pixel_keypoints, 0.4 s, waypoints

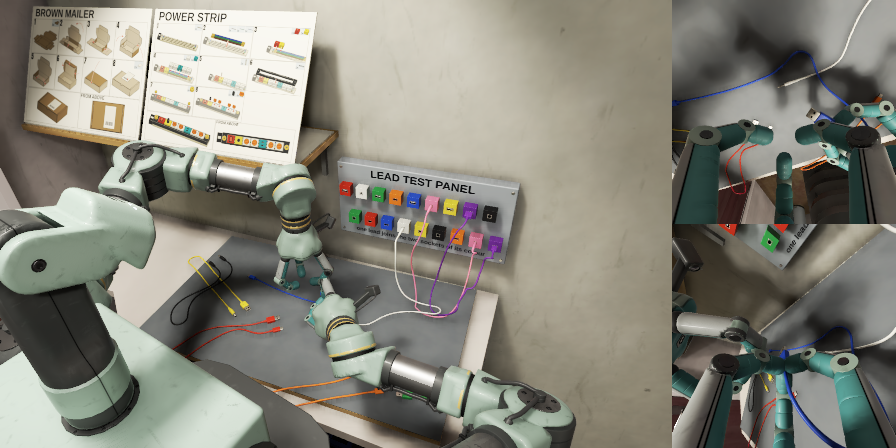R -23 155 975, -22 -25 94, 14 95 29, 0, tips 0 -6 133, 8 4 133, -7 5 133. L -70 128 996, 5 83 55, 96 11 -26, 27, tips 0 22 132, 19 -11 132, -19 -10 132. Base. Camera 799, -6 -83 -56

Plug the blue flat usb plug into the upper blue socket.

R506635492499582491500599494t500512491i483491486m516490486 L431520499448589499428584499t500500500i500500500m500500500 B500500500
